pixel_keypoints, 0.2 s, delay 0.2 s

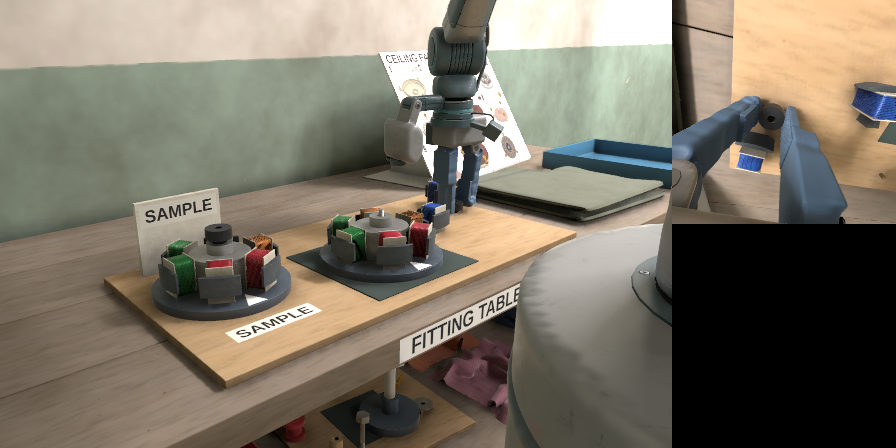R 190 -32 967, 1 95 30, -82 18 -55, 29. Camera 292, -1 -95 -31

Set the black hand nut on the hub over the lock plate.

R614338488619444487602449490
